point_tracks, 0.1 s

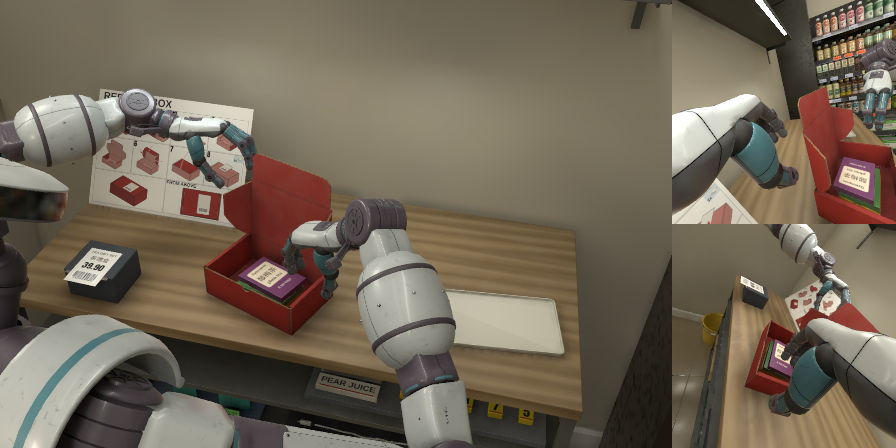R -51 106 1390, -9 73 68, -72 -52 46, 68, tips 21 13 153, 30 102 155, 6 100 154. L -234 -120 1589, 51 83 22, -86 50 11, 60, tips 22 -18 153, 30 -98 155, 6 -98 154. Base. Camera 1057, 2 -81 -59
0: (313.5, 233.2, 1.308)
1: (324.9, 289.0, 1.370)
2: (293.8, 264.4, 1.410)
3: (0.021, 0.013, 0.153)
4: (0.030, 0.102, 0.155)
5: (0.006, 0.100, 0.154)
10: (202.8, 124.7, 1.562)
11: (217.4, 179.0, 1.594)
12: (246.9, 161.1, 1.585)
13: (0.022, -0.018, 0.153)
14: (0.030, -0.098, 0.155)
15: (0.006, -0.098, 0.154)
base: (0.000, 0.000, 0.000)

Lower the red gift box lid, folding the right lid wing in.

0: (343.6, 231.7, 1.288)
1: (343.9, 288.2, 1.350)
2: (318.7, 261.5, 1.388)
3: (0.021, 0.021, 0.153)
4: (0.030, 0.098, 0.155)
5: (0.006, 0.095, 0.154)
10: (202.7, 124.8, 1.563)
11: (217.4, 179.1, 1.594)
12: (246.8, 161.3, 1.585)
13: (0.022, -0.019, 0.153)
